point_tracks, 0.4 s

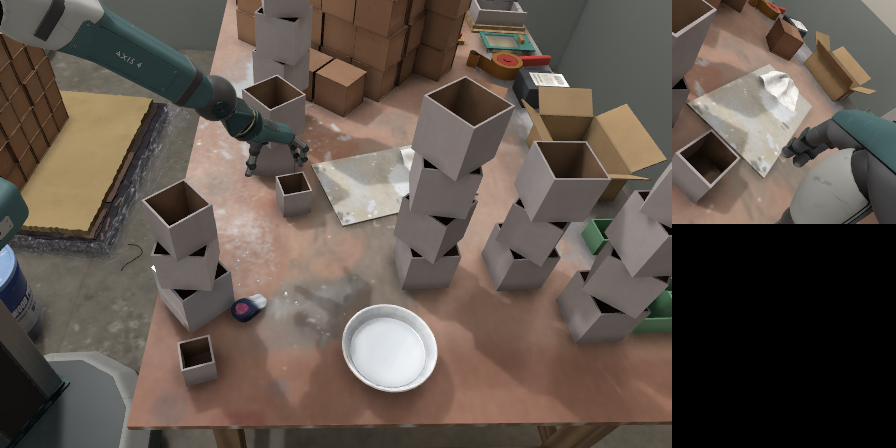R -130 -124 1054, -9 64 77, 89 -29 34, 94, tips 15 -8 124, 21 101 126, 4 102 125. Base. Camera 1709, 8 -67 -74
0: (272.9, 118.4, 0.962)
1: (247.2, 170.6, 1.034)
2: (298.0, 157.3, 1.073)
3: (0.015, -0.008, 0.124)
4: (0.021, 0.101, 0.126)
5: (0.004, 0.102, 0.125)
base: (0.000, 0.000, 0.000)

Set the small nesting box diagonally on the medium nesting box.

0: (290.2, 139.6, 1.051)
1: (262.2, 179.0, 1.134)
2: (310.2, 171.4, 1.166)
3: (0.016, -0.007, 0.125)
4: (0.021, 0.101, 0.125)
